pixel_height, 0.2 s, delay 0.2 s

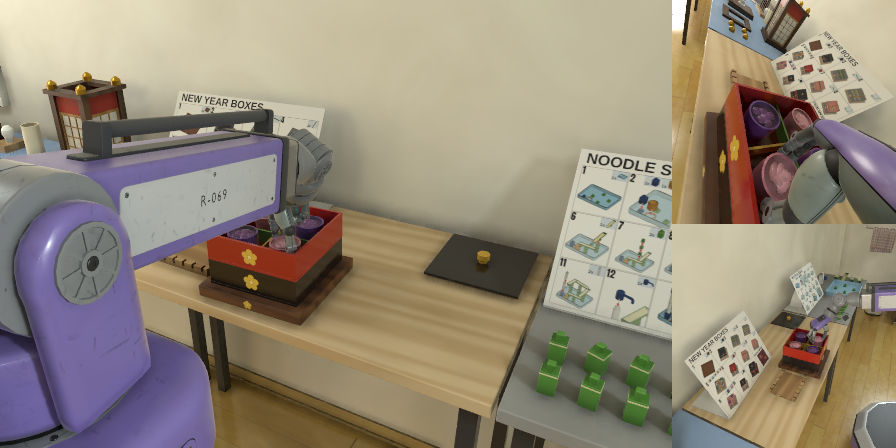R -95 498 907, 2 100 0, -33 1 94, 52, tips 15 13 122, 24 80 123, 6 80 123, -8 29 66, -17 31 59. Base. Camera 619, 0 45 89, 100 0 0

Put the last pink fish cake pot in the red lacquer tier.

R284242121500504500501t500499500i500501500m500501500r499500500l500500501 B500500500
